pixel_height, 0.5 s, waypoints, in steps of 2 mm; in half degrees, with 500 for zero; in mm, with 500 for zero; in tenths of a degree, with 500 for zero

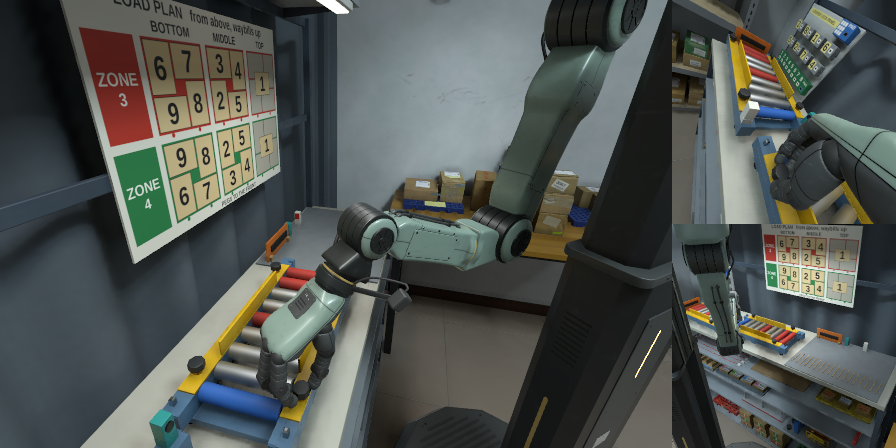R -48 438 359, 0 100 0, -87 0 -50, 22, tips 19 34 149, 31 76 150, 8 74 150, -13 49 79. Base. Camera 1385, 1 41 91, 100 -2 0

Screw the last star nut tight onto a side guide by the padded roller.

R300385474500542500480t505530490i498484495m499486493r500500495
